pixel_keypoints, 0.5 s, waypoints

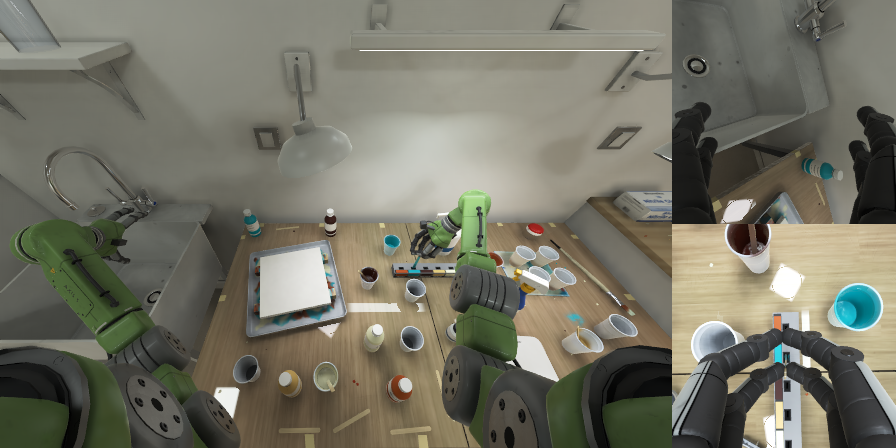R 300 101 822, -41 62 67, -1 -74 68, 0, tips 18 -8 146, 18 5 146, -18 8 147, -18 -6 147. L -625 34 672, -30 0 95, 29 -95 9, 126, tips 18 74 147, 18 -74 147, -18 -74 147, -18 74 147. Base. Head 0 48. Camera 835, 0 -67 -74

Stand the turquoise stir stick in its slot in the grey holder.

R602519524580551519577540527t500502499i500497498m500494498r500505498 L265519499301481499283551499 B500500500
